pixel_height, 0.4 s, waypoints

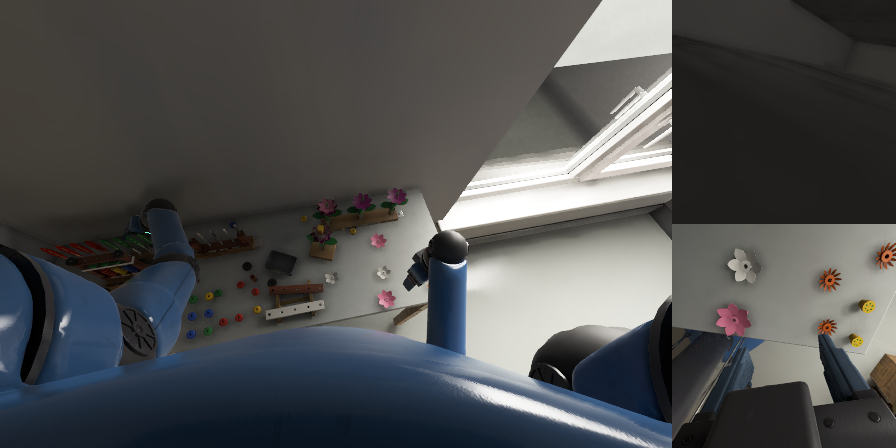R 238 746 224, 0 100 0, 86 0 51, 71. L -672 823 392, -72 69 -5, 68 71 18, 63. Base. Head 3 62. Camera 869, 0 88 47, 100 0 0

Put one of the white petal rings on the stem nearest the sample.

R418278123 L140236043501500494501 B500500500 E500500
